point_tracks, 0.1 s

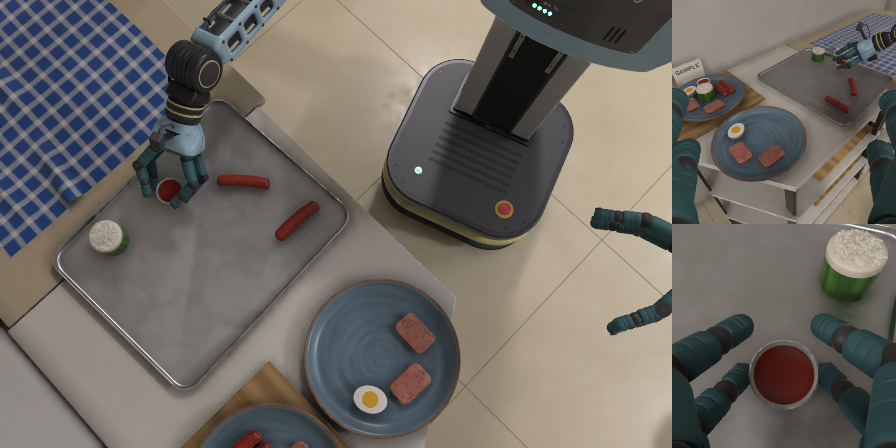R -288 -54 1088, -30 87 39, -93 -36 8, 34, tips 19 -26 130, 19 24 131, -19 29 131, -19 -29 131. L 333 57 775, -97 11 23, -4 -96 28, 112, tips 19 66 131, 19 -66 131, -19 -66 131, -19 66 131. Base. Camera 1104, 0 -22 -97
0: (179.8, 125.2, 1.041)
1: (179.7, 196.6, 1.086)
2: (150.9, 185.5, 1.090)
3: (0.019, -0.026, 0.130)
4: (0.019, 0.024, 0.131)
5: (-0.019, 0.029, 0.131)
6: (-0.019, -0.029, 0.131)
10: (721.1, 260.4, 0.747)
11: (602.6, 217.7, 0.793)
12: (620.2, 324.7, 0.756)
13: (0.019, 0.066, 0.131)
14: (0.019, -0.066, 0.131)
15: (-0.019, -0.066, 0.131)
16: (-0.019, 0.066, 0.131)
base: (0.000, 0.000, 0.000)

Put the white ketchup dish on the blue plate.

0: (182.5, 124.4, 1.004)
1: (183.1, 198.6, 1.049)
2: (151.8, 186.6, 1.053)
3: (0.019, -0.027, 0.130)
4: (0.019, 0.026, 0.131)
5: (-0.019, 0.025, 0.131)
6: (-0.019, -0.025, 0.131)
10: (721.2, 260.2, 0.747)
11: (602.6, 217.6, 0.793)
12: (620.3, 324.5, 0.756)
